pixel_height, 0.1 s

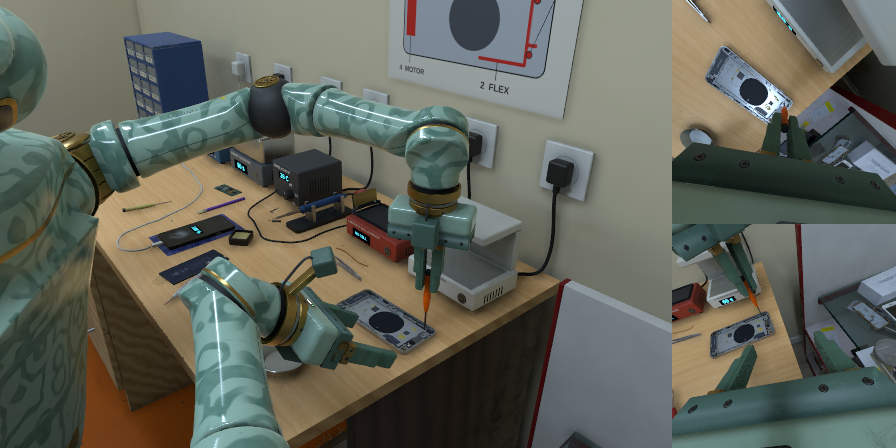R 28 447 549, 73 56 39, 48 -1 -88, 80. L 122 436 659, 0 100 0, 92 0 -39, 10. Base. Camera 529, -1 46 89, 100 2 0

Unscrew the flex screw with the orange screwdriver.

R364337082 L426280094500557500490 B500500500
